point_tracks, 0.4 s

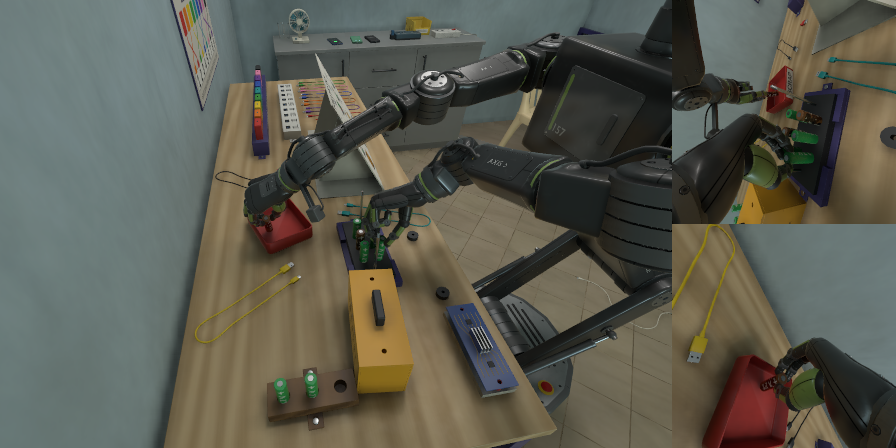R -159 -14 765, -11 38 92, -96 19 -20, 9, tips 15 36 123, 24 61 125, 5 59 125, -10 43 56, -22 42 50. L 95 29 687, -20 90 39, 88 34 -33, 9, tips 10 -32 124, 24 -57 125, 6 -55 124, -10 -43 56, -22 -42 51. Base. Camera 566, 0 -74 -67
0: (261.6, 192.6, 0.655)
1: (272.5, 215.7, 0.768)
2: (259.9, 218.0, 0.762)
3: (0.015, 0.036, 0.123)
4: (0.024, 0.061, 0.125)
5: (0.005, 0.059, 0.125)
6: (-0.010, 0.043, 0.056)
7: (-0.022, 0.042, 0.050)
10: (396.6, 182.2, 0.640)
11: (387.3, 239.3, 0.682)
12: (374.4, 234.4, 0.692)
13: (0.010, -0.032, 0.124)
14: (0.024, -0.057, 0.125)
15: (0.006, -0.055, 0.124)
16: (-0.010, -0.043, 0.056)
17: (-0.022, -0.042, 0.051)
base: (0.000, 0.000, 0.000)

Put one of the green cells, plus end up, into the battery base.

0: (261.6, 192.5, 0.655)
1: (270.6, 216.0, 0.767)
2: (261.9, 217.6, 0.763)
3: (0.018, 0.056, 0.115)
4: (0.021, 0.045, 0.119)
5: (0.005, 0.052, 0.122)
7: (-0.022, 0.042, 0.051)
10: (392.2, 184.6, 0.646)
11: (383.7, 240.6, 0.689)
12: (374.8, 237.5, 0.697)
13: (0.016, -0.047, 0.119)
14: (0.021, -0.045, 0.119)
15: (0.006, -0.051, 0.122)
16: (-0.010, -0.044, 0.055)
17: (-0.021, -0.041, 0.051)
